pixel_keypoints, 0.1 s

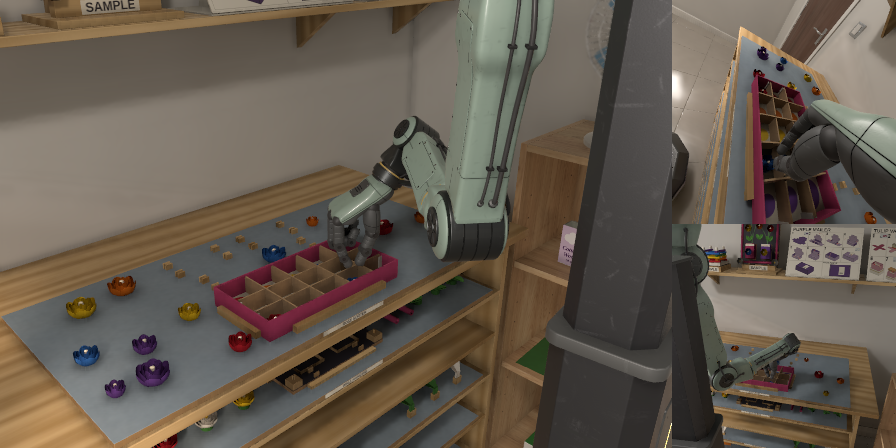R 35 68 1251, 0 91 41, -98 9 -19, 0, tips 19 44 149, 22 68 150, 7 52 90, -13 48 79. Base. Camera 1506, 0 -91 -41

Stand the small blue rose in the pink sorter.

R521466502526549503515551499t500500500i500500500m500500500r500500500 B500500500
